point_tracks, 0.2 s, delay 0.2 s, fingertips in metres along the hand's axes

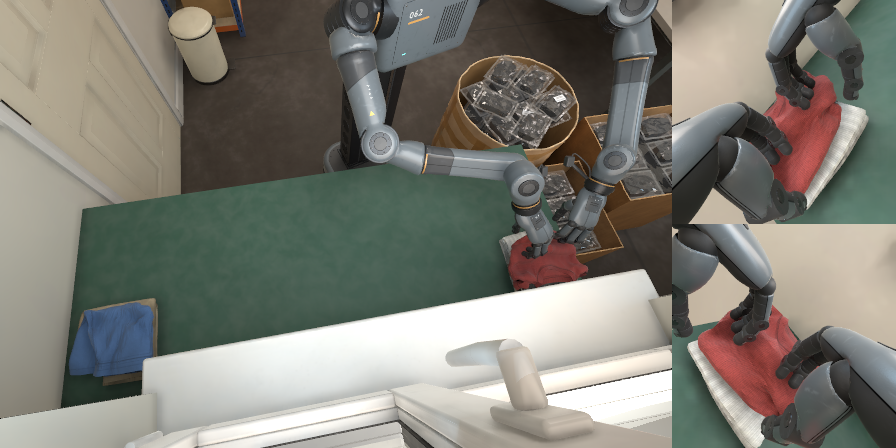R 523 39 950, 5 38 92, 58 74 -33, 42, tips 17 17 124, 26 76 124, 6 76 124, -15 77 121. L 625 7 970, -8 41 91, 26 -87 41, 42, tips 17 -17 124, 26 -76 124, 6 -76 125, -15 -77 121. Base. Camera 974, 1 -38 -93
0: (546.5, 220.6, 0.839)
1: (515.5, 228.7, 0.961)
2: (532.7, 245.8, 0.940)
3 thumb: (0.017, 0.017, 0.124)
4 index: (0.026, 0.076, 0.124)
5 middle: (0.006, 0.076, 0.124)
6 ring: (-0.015, 0.077, 0.121)
10: (587.9, 206.6, 0.861)
11: (556.0, 216.1, 0.983)
12: (556.2, 235.5, 0.957)
13 thumb: (0.017, -0.017, 0.124)
14 index: (0.026, -0.076, 0.124)
15 middle: (0.006, -0.076, 0.125)
16 ring: (-0.015, -0.077, 0.121)
base: (0.000, 0.000, 0.000)

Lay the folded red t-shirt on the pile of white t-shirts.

0: (541.7, 224.4, 0.859)
1: (512.5, 231.5, 0.980)
2: (529.3, 248.3, 0.960)
3 thumb: (0.017, 0.017, 0.123)
4 index: (0.026, 0.077, 0.124)
6 ring: (-0.016, 0.078, 0.121)
10: (583.1, 209.7, 0.878)
11: (551.5, 218.4, 1.001)
12: (551.7, 237.7, 0.975)
14 index: (0.026, -0.076, 0.125)
15 middle: (0.006, -0.077, 0.125)
16 ring: (-0.016, -0.076, 0.121)
